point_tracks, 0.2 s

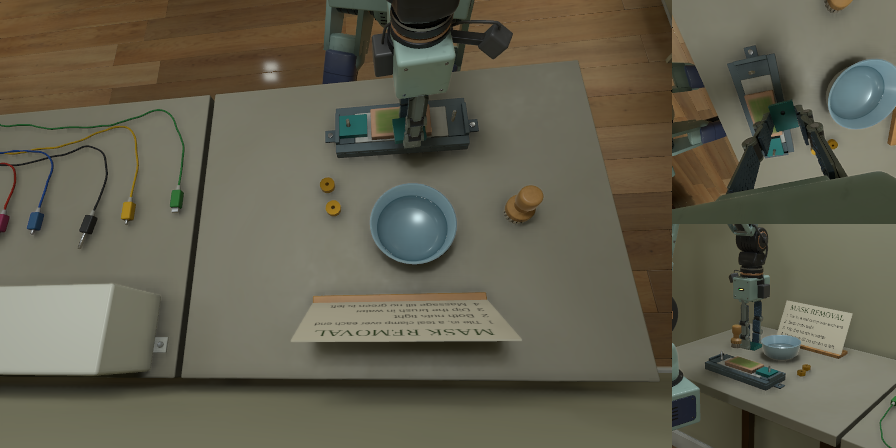R 112 -154 571, 13 32 94, 7 94 -33, 39. Base. Camera 594, -14 -32 -94
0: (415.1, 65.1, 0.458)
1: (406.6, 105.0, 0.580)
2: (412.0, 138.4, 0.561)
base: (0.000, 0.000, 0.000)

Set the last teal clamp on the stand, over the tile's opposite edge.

0: (449.8, 41.4, 0.454)
1: (435.8, 88.3, 0.576)
2: (439.8, 117.2, 0.559)
